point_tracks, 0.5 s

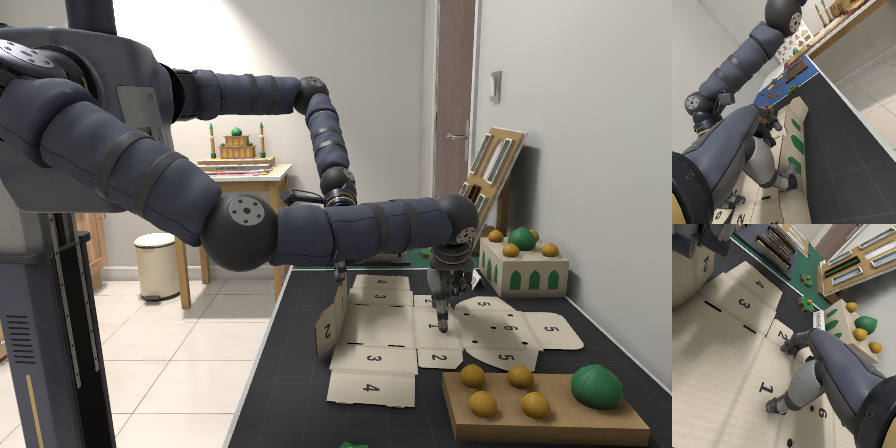R 184 154 863, 4 97 25, 20 -26 95, 81, tips 11 -5 123, 23 90 126, 6 92 124, -10 41 65, -21 39 59. L 7 97 872, 5 99 -14, -8 14 99, 39, tips 15 -10 115, 15 -84 116, 6 -43 74, -10 -40 66, -21 -39 60. Base. Camera 378, -2 -97 -24
0: (440.4, 245.4, 0.833)
1: (439.5, 323.3, 0.815)
2: (439.3, 299.0, 0.911)
3: (0.011, -0.005, 0.123)
4: (0.023, 0.090, 0.126)
5: (0.006, 0.092, 0.124)
6: (-0.010, 0.041, 0.065)
7: (-0.021, 0.039, 0.059)
10: (335.2, 211.1, 0.889)
11: (337.6, 278.1, 0.901)
12: (340.4, 277.0, 0.843)
13: (0.015, -0.010, 0.115)
14: (0.015, -0.084, 0.116)
15: (0.006, -0.043, 0.074)
16: (-0.010, -0.040, 0.066)
17: (-0.021, -0.039, 0.060)
base: (0.000, 0.000, 0.000)

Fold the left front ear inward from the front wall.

0: (439.4, 255.3, 0.836)
1: (437.2, 332.7, 0.818)
2: (437.3, 308.9, 0.911)
3: (0.015, 0.000, 0.125)
4: (0.024, 0.093, 0.126)
5: (0.007, 0.090, 0.125)
6: (-0.010, 0.041, 0.064)
7: (-0.021, 0.039, 0.058)
10: (324.4, 211.6, 0.916)
11: (330.7, 277.0, 0.922)
12: (343.7, 272.5, 0.869)
13: (0.014, -0.009, 0.115)
14: (0.015, -0.083, 0.116)
15: (0.006, -0.044, 0.074)
17: (-0.021, -0.038, 0.061)
